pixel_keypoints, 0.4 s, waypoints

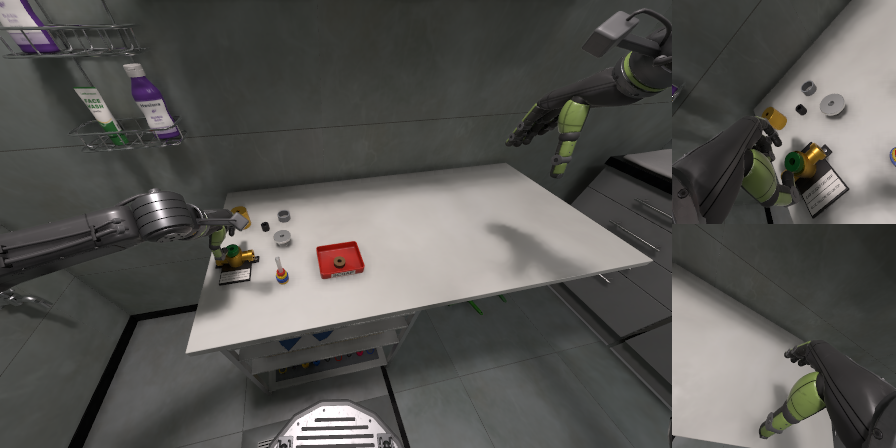R 354 -125 402, 0 73 69, -2 -69 73, 96, tips 15 -12 123, 21 106 124, 4 106 125, -13 107 122, -28 104 102. L -265 51 555, -7 70 71, 4 71 -70, 24, tips 16 -19 106, 16 -74 108, 6 -42 71, -10 -41 62, -22 -40 56. Camera 493, 0 -72 -69

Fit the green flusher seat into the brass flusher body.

L374470495390536495394518488t499500501i500501500m500499502r500501503l501501504
